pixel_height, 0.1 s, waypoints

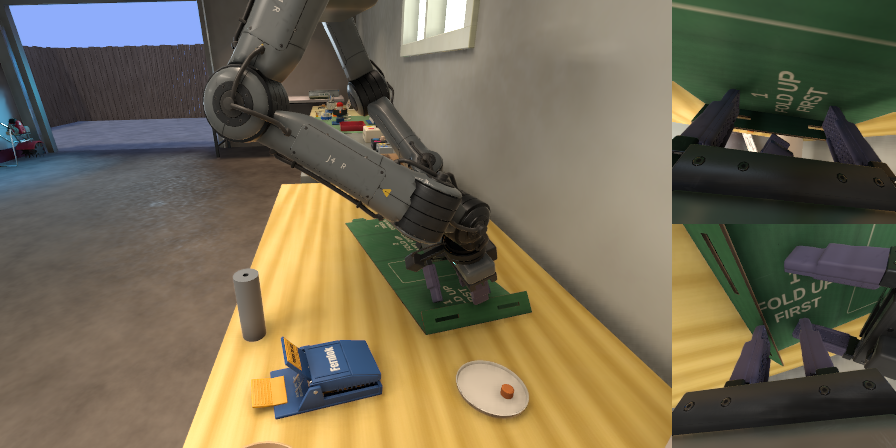R 251 391 569, 34 87 35, -25 -28 93, 35. L 242 426 605, 14 73 -67, 98 0 21, 94. Base. Camera 447, -1 40 91, 100 3 0

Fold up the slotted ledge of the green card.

R467296028508500503501 L457295010502501501501 B500500500
